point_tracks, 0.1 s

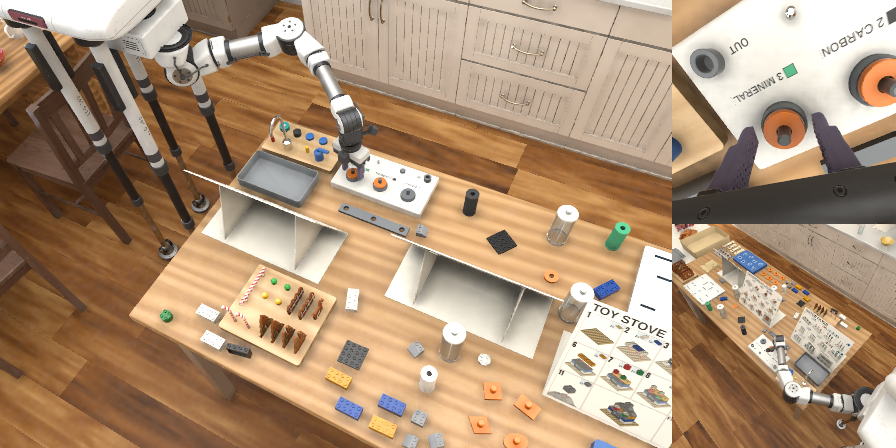R 54 -168 1747, 7 56 83, 73 53 -42, 55. Base. Camera 2249, -8 -56 -82
0: (349.9, 144.5, 1.648)
1: (343.1, 164.4, 1.763)
2: (360.8, 176.0, 1.731)
base: (0.000, 0.000, 0.000)

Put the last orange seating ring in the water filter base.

0: (349.3, 141.3, 1.635)
1: (342.8, 161.5, 1.750)
2: (360.4, 173.1, 1.718)
